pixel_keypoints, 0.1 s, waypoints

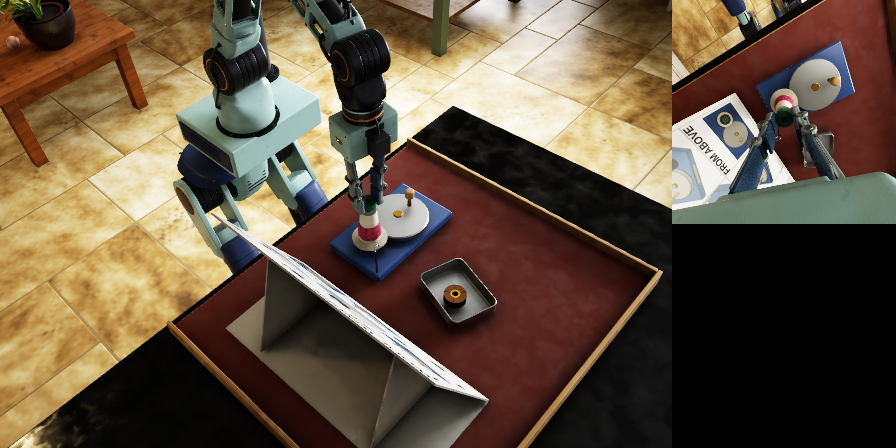R 55 -47 1094, 7 68 73, 83 -45 33, 27. Base. Camera 1853, -8 -68 -73

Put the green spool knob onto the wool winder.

R527382499518462506542458493 B500500500
